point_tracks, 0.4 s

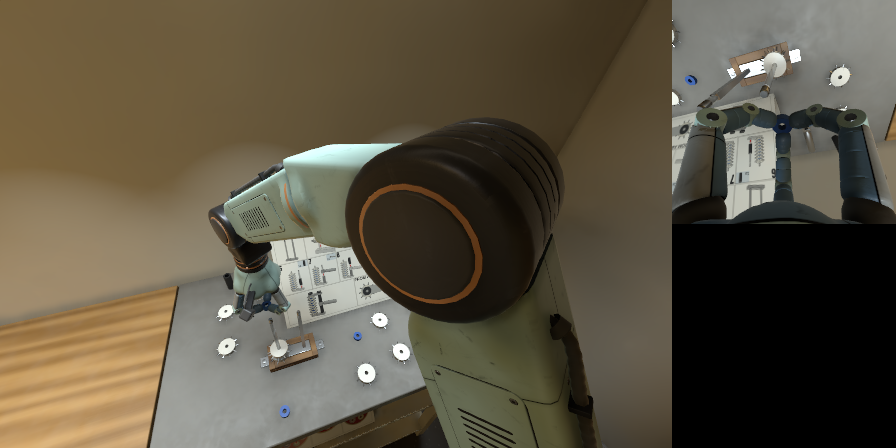R -158 188 581, 0 78 63, -90 -28 35, 16, tips 0 -17 131, 13 8 132, -14 7 131. Base. Camera 1534, 0 -78 -63
0: (255.1, 271.2, 0.506)
1: (271.9, 309.1, 0.575)
2: (259.2, 302.9, 0.587)
3: (0.000, -0.017, 0.131)
4: (0.013, 0.008, 0.132)
5: (-0.014, 0.007, 0.131)
base: (0.000, 0.000, 0.000)

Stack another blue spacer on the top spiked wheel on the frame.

0: (254.5, 271.2, 0.453)
1: (270.2, 311.9, 0.524)
2: (262.3, 307.5, 0.532)
3: (0.000, -0.009, 0.126)
4: (-0.001, -0.001, 0.121)
5: (0.000, 0.000, 0.121)
